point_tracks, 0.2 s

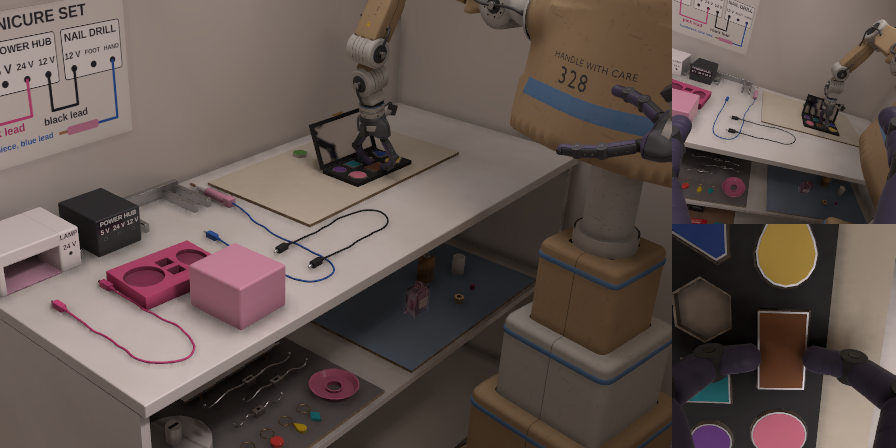R 99 -137 2134, 9 82 56, 74 32 -59, 26, tips 0 -23 130, 0 20 131. L 374 -150 1276, -70 -27 66, 65 -62 43, 126, tips 0 75 146, 0 -74 147. Base. Camera 845, 3 -89 -45
0: (372.2, 122.8, 2.066)
1: (368.5, 164.0, 2.147)
2: (382.9, 169.3, 2.120)
3: (0.000, -0.023, 0.130)
4: (0.000, 0.020, 0.131)
10: (672.1, 136.7, 1.197)
11: (619.3, 91.2, 1.308)
12: (566.1, 148.8, 1.245)
13: (0.000, 0.075, 0.146)
14: (0.000, -0.074, 0.147)
base: (0.000, 0.000, 0.000)

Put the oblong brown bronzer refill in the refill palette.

0: (372.3, 123.3, 2.067)
1: (368.8, 164.5, 2.148)
2: (382.8, 169.7, 2.121)
4: (0.000, 0.019, 0.131)
10: (672.1, 136.8, 1.197)
11: (619.3, 91.2, 1.308)
12: (566.1, 148.9, 1.245)
